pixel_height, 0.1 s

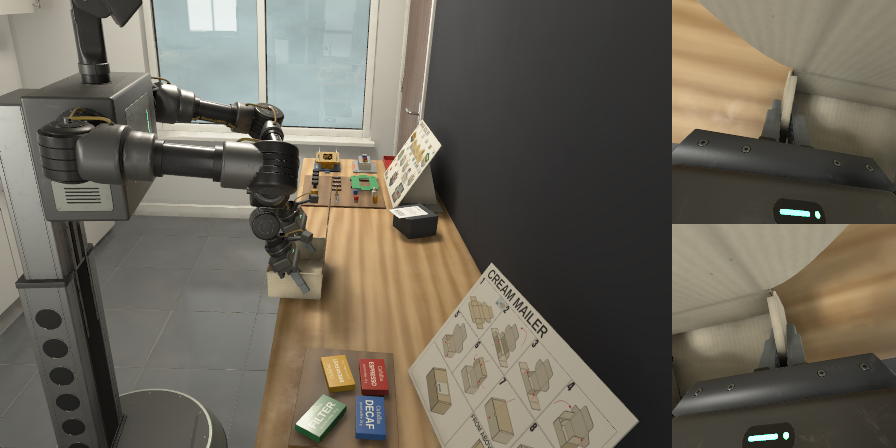R -55 708 1157, 50 87 0, -2 1 -100, 9. L -47 701 1373, 51 86 4, -4 8 -100, 11. Base. Camera 746, 2 41 91, 100 -4 0

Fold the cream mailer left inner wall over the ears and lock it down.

R304286036500499500491 L311250031504498501493 B500500500
